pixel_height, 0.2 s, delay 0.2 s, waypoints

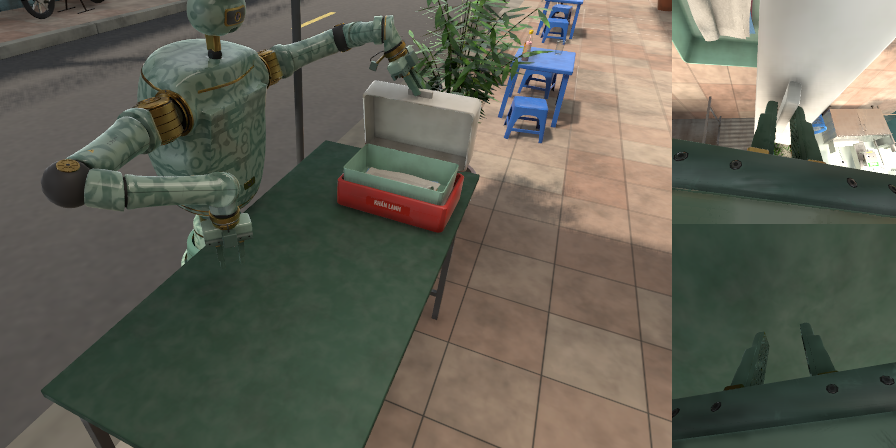R -243 740 858, 1 100 1, 94 -1 35, 36. L 266 489 1399, 57 82 -7, 43 -23 88, 16. Base. Camera 854, 1 59 81, 100 -2 0

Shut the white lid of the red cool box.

R231260114500498500500 L413093361511500494499 B500500500
